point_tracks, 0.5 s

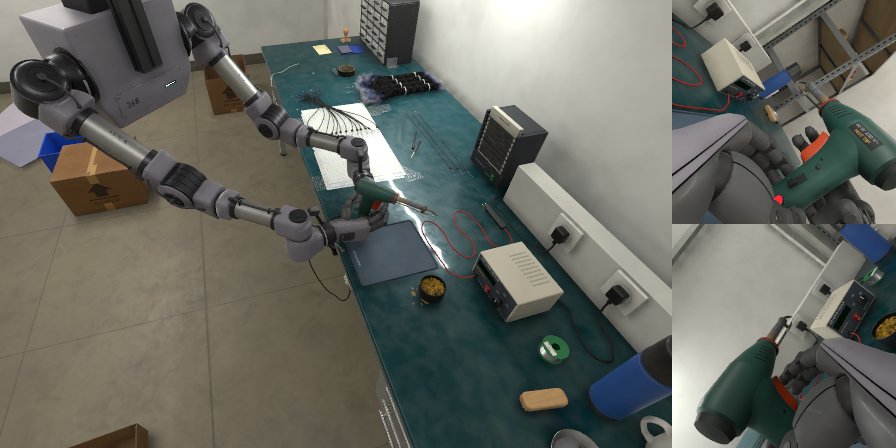R 89 -56 983, 42 -68 60, 91 36 -22, 73, tips 15 3 124, 25 92 125, 5 91 125, -11 40 66, -27 38 59. L 83 -39 1023, -43 61 -66, -89 -40 22, 30, tips 15 -24 124, 22 -69 126, 5 -68 125, -13 -68 121, -31 -62 109. Base. Camera 1603, 0 -68 -73
0: (350.4, 233.2, 0.911)
1: (352.0, 196.3, 0.993)
2: (384.0, 208.3, 0.972)
3: (0.015, 0.003, 0.124)
4: (0.025, 0.092, 0.125)
5: (0.005, 0.091, 0.125)
6: (-0.011, 0.040, 0.066)
7: (-0.027, 0.038, 0.059)
10: (379.5, 186.1, 1.103)
11: (356.6, 205.8, 1.029)
12: (372.7, 212.7, 1.018)
13: (0.015, -0.024, 0.124)
14: (0.022, -0.069, 0.126)
15: (0.005, -0.068, 0.125)
16: (-0.013, -0.068, 0.121)
17: (-0.031, -0.062, 0.109)
base: (0.000, 0.000, 0.000)

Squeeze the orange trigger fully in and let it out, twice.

0: (351.1, 233.5, 0.910)
1: (353.0, 196.6, 0.992)
2: (384.3, 208.4, 0.972)
3: (0.015, 0.005, 0.124)
4: (0.025, 0.088, 0.125)
5: (0.005, 0.088, 0.125)
10: (379.6, 186.1, 1.103)
11: (359.0, 206.8, 1.027)
12: (370.4, 211.6, 1.019)
13: (0.019, -0.060, 0.109)
14: (0.020, -0.047, 0.118)
15: (0.005, -0.058, 0.122)
16: (-0.013, -0.062, 0.120)
17: (-0.032, -0.062, 0.109)
